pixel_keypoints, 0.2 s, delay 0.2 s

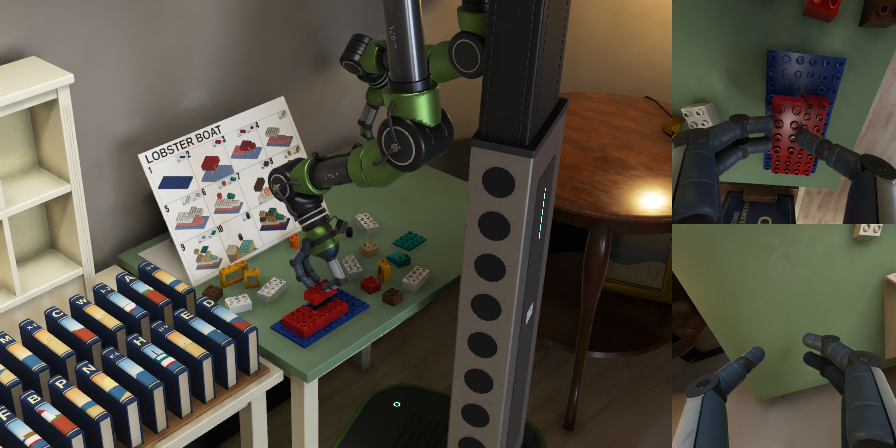R 113 -217 2486, -1 86 51, -85 27 -46, 42, tips 0 -30 146, 12 29 147, -12 29 147. L -34 131 2063, -1 86 51, 73 35 -58, 21, tips 0 19 130, 12 -19 131, -12 -19 131. Base. Camera 1967, 1 -86 -51

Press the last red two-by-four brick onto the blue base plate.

R546299500556362501533372499t500500499i500500501m500500501 L482531505487609507478601502t500493497i500505498m500505498 B500500500
